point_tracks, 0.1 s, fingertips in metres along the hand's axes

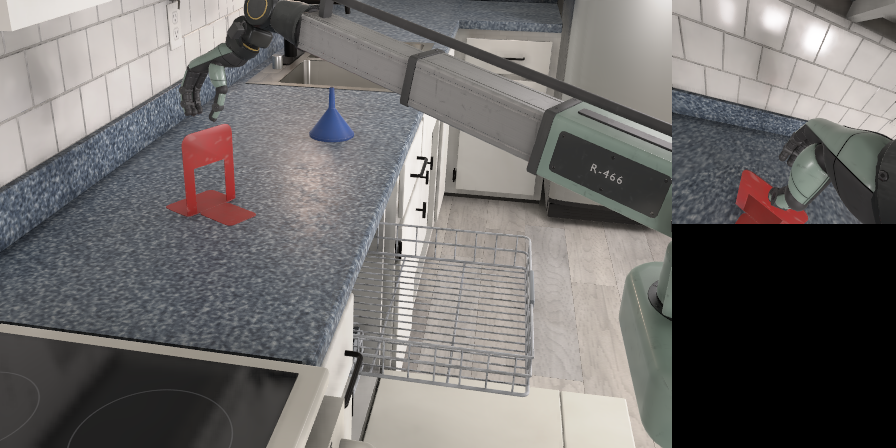R -256 -214 1437, -17 96 23, -86 -26 44, 40, tips 15 20 124, 21 74 125, 4 75 125, -12 75 122. Camera 1518, 0 -91 -42
0: (208.8, 46.6, 1.410)
1: (212.9, 113.5, 1.424)
2: (188.4, 107.5, 1.450)
3 thumb: (0.015, 0.020, 0.124)
4 index: (0.021, 0.074, 0.125)
5 middle: (0.004, 0.075, 0.125)
6 ring: (-0.012, 0.075, 0.122)

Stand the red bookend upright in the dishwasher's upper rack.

0: (209.4, 49.1, 1.412)
1: (213.2, 115.9, 1.426)
2: (189.2, 110.0, 1.452)
3 thumb: (0.015, 0.021, 0.124)
4 index: (0.021, 0.072, 0.125)
5 middle: (0.004, 0.073, 0.125)
6 ring: (-0.012, 0.073, 0.122)
